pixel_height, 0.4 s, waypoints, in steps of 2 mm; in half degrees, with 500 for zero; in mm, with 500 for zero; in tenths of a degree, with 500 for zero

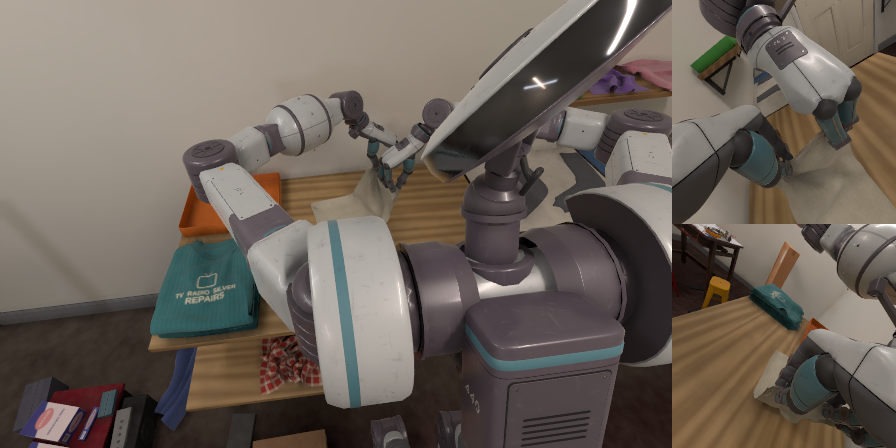R 140 703 864, -5 100 0, -98 -5 -21, 0, tips 21 44 153, 29 63 154, 8 63 156. L 107 698 967, -3 100 0, -98 -3 -21, 0, tips 22 -49 153, 30 -66 155, 7 -61 153. Base. Camera 1660, -5 71 71, 100 6 0

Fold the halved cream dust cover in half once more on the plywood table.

R394185477t505539482i500476488m499485492 L380169473499500500500t504464482i498527487m500510494 B500500500
